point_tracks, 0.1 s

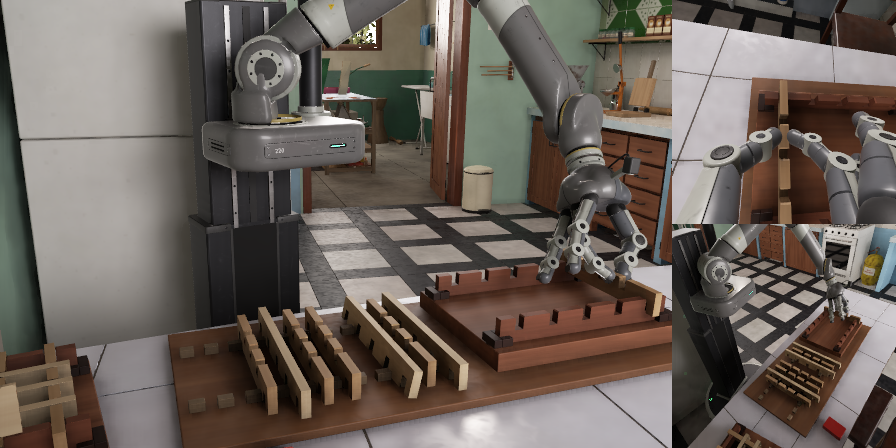R 437 71 970, 8 92 -39, -96 -3 -27, 5, tips 0 -15 175, 30 97 176, 0 13 177, -30 107 171. Base. Camera 415, 0 -97 -26
0: (593.9, 199.2, 1.016)
1: (619.2, 268.0, 0.973)
2: (606.0, 267.9, 0.966)
3: (0.000, -0.015, 0.175)
4: (0.030, 0.097, 0.176)
5: (0.000, 0.013, 0.177)
6: (-0.030, 0.107, 0.171)
base: (0.000, 0.000, 0.000)

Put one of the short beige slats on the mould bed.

0: (592.7, 201.4, 1.019)
1: (616.6, 270.1, 0.975)
2: (605.9, 270.0, 0.970)
3: (0.000, 0.014, 0.159)
5: (0.000, -0.028, 0.150)
6: (-0.030, 0.108, 0.170)
